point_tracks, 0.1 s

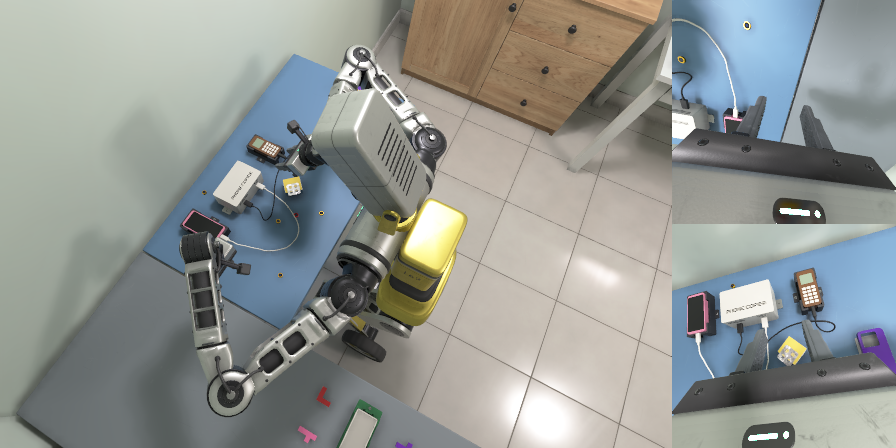R -145 -188 1143, -60 -3 80, 49 -81 33, 49. L -285 130 1008, -1 38 92, -48 81 -34, 49. Base. Camera 1151, 0 -38 -92
0: (307.3, 153.4, 1.047)
1: (278.3, 167.1, 1.132)
2: (291.0, 149.0, 1.155)
10: (209.6, 259.9, 0.897)
11: (215.1, 285.5, 0.997)
12: (230.8, 262.6, 1.020)
base: (0.000, 0.000, 0.000)

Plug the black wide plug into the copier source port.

done
